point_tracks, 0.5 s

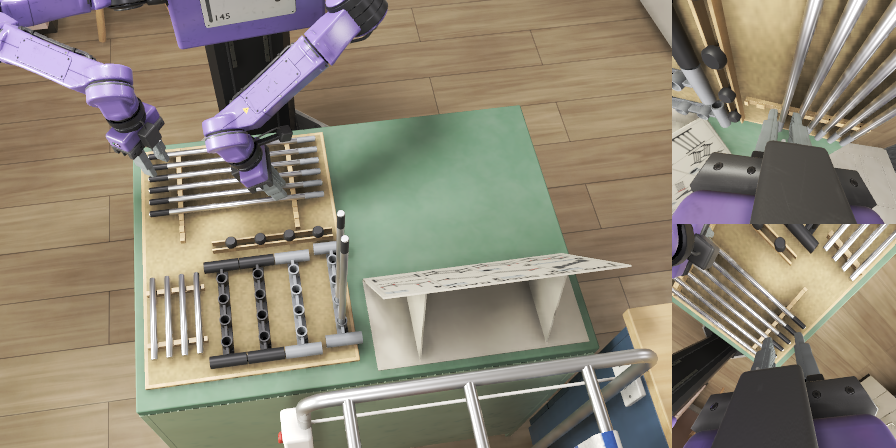R -351 -119 1404, 17 55 82, -50 76 -41, 30. L -121 -74 1506, 40 44 80, -14 -83 53, 19. Base. Camera 1357, 1 -47 -88
0: (129.3, 120.2, 1.306)
1: (161.7, 152.2, 1.414)
2: (146.1, 171.0, 1.393)
10: (248.3, 157.7, 1.410)
11: (276.1, 180.0, 1.517)
12: (277.9, 195.2, 1.496)
base: (0.000, 0.000, 0.000)

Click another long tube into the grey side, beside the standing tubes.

0: (129.4, 120.1, 1.306)
1: (161.7, 152.2, 1.414)
2: (146.2, 170.9, 1.393)
10: (249.7, 165.7, 1.436)
11: (276.4, 187.3, 1.543)
12: (278.2, 202.4, 1.522)
